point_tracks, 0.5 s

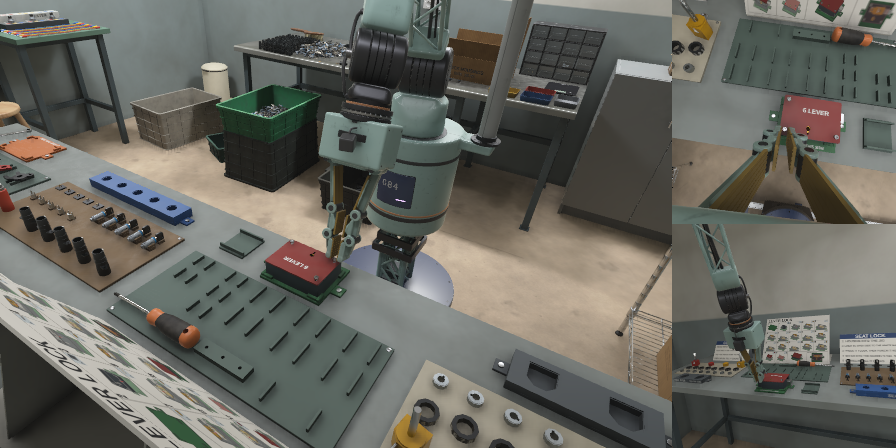R 7 44 778, -18 94 29, -86 -30 41, 12. Base. Camera 1386, 5 -83 -56
0: (350.8, 185.0, 0.744)
1: (345.7, 248.8, 0.772)
2: (331.3, 243.5, 0.785)
base: (0.000, 0.000, 0.000)

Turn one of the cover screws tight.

0: (350.6, 180.2, 0.738)
1: (346.8, 244.9, 0.766)
2: (329.7, 238.9, 0.780)
